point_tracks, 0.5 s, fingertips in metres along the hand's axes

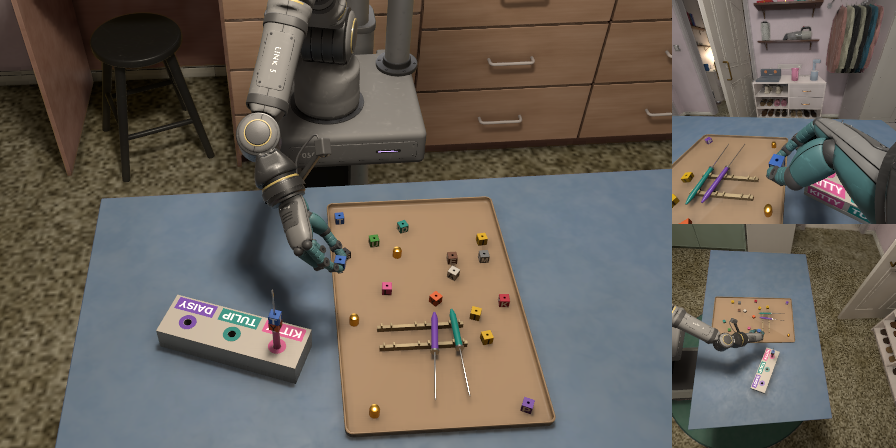R 3 55 1155, 69 60 40, -21 70 -69, 5, tips 13 26 104, 13 50 105, 6 37 54. Base. Camera 1852, 0 -70 -71
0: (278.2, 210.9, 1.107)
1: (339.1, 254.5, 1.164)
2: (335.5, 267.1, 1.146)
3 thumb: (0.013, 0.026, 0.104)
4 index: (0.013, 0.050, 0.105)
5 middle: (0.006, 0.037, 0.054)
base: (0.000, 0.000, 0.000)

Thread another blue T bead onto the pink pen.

0: (207.7, 221.3, 1.029)
1: (275.7, 269.3, 1.083)
2: (271.7, 280.2, 1.070)
3 thumb: (0.015, 0.032, 0.102)
4 index: (0.014, 0.045, 0.103)
5 middle: (0.006, 0.038, 0.054)
